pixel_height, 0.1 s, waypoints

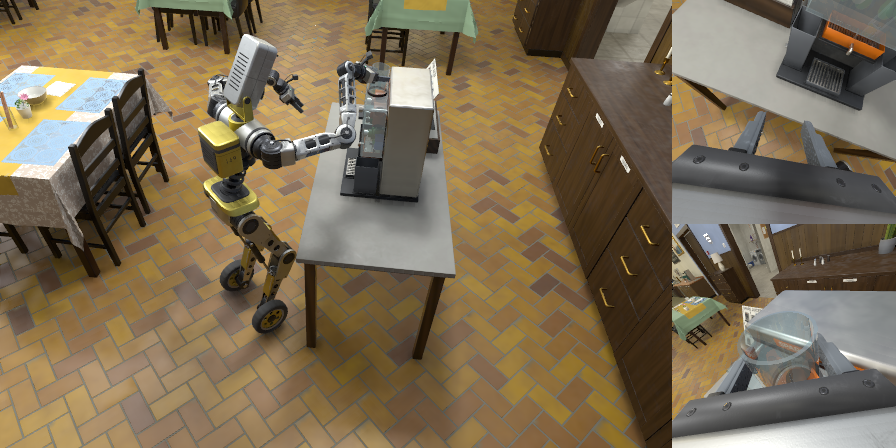R 226 938 1960, 77 34 54, 56 7 -83, 78. L -144 1201 2117, 64 77 3, 6 -1 -100, 50. Base. Camera 1487, 2 69 73, 100 -3 0

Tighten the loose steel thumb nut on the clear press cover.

R381074547500500499491 L300107286501500500500 B500500500
